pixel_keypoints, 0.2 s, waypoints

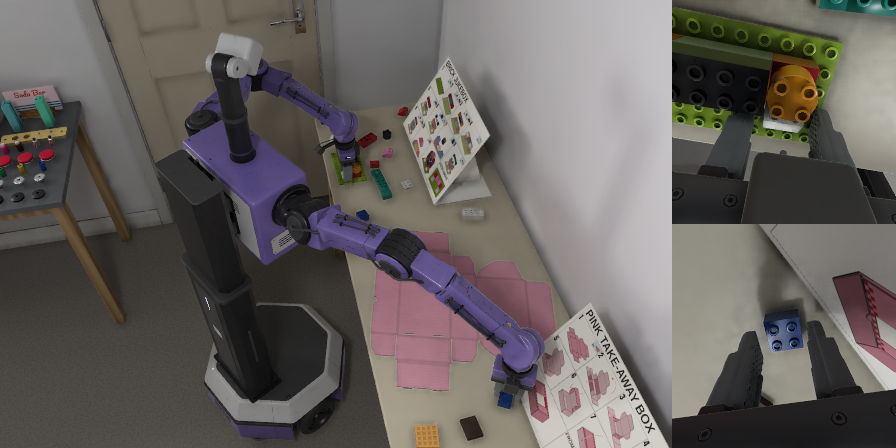R 419 410 1532, 5 67 74, 94 22 -25, 39. L 34 -175 2112, 5 66 75, 19 73 -66, 47. Base. Camera 1479, -5 -67 -74

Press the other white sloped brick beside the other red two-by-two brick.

R677712500 L508379498 B500500500
